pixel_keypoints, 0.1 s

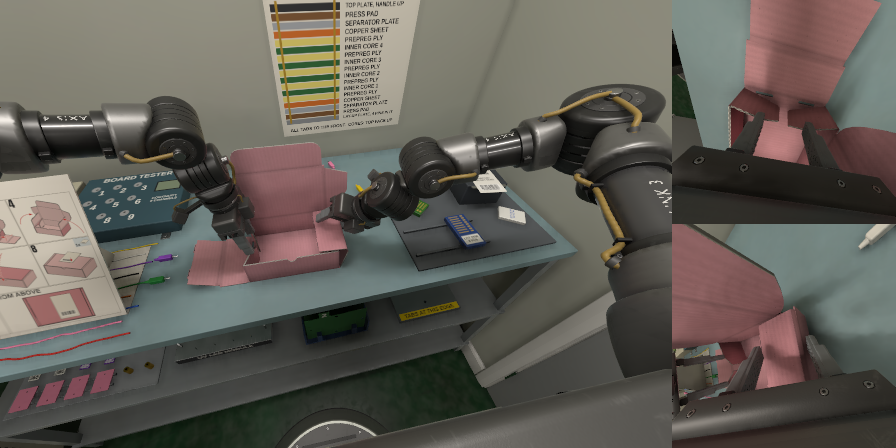R -10 -7 641, -55 21 81, 83 25 50, 61. L -207 37 605, 14 65 75, -20 -72 66, 53. Base. Head -10 47. Camera 539, 0 -68 -73

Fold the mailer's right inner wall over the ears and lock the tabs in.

R512475484476491506502498491 L390472514413507515412545507 B500500500
